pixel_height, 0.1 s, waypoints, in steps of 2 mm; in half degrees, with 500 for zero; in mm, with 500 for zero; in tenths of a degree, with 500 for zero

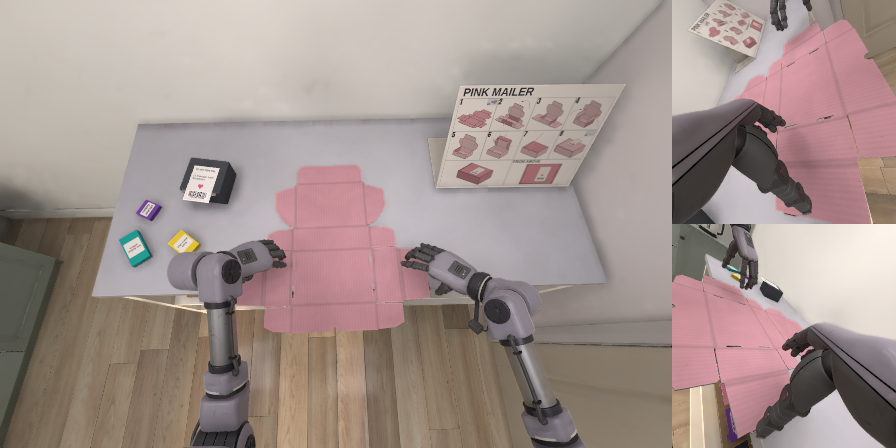R 225 756 149, -26 96 12, -71 -27 65, 96, tips 15 -12 123, 26 105 124, 5 106 126, -16 106 122, -40 102 103. L -194 754 162, -12 99 3, -87 -9 -49, 96, tips 15 12 123, 26 -106 124, 5 -107 125, -16 -106 122, -40 -102 103. Base. Camera 1605, 0 93 36, 100 0 0

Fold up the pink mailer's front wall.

R413312416515476534500t500500500i500500500m500499500r500500500l500500500 L285270409512549493500t500500500i500500500m500500500 B500500500
